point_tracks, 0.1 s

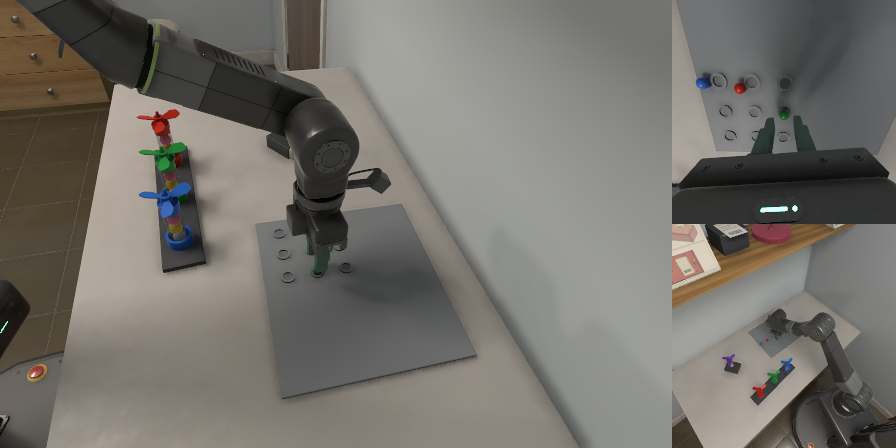R -30 52 672, -6 69 72, 35 69 -63, 26. Base. Camera 573, 5 -69 -72
0: (318.6, 200.9, 0.585)
1: (311.8, 244.7, 0.687)
2: (321.0, 266.0, 0.657)
base: (0.000, 0.000, 0.000)

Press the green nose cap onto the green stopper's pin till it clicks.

0: (318.0, 203.4, 0.589)
1: (312.4, 246.6, 0.690)
2: (321.2, 267.9, 0.661)
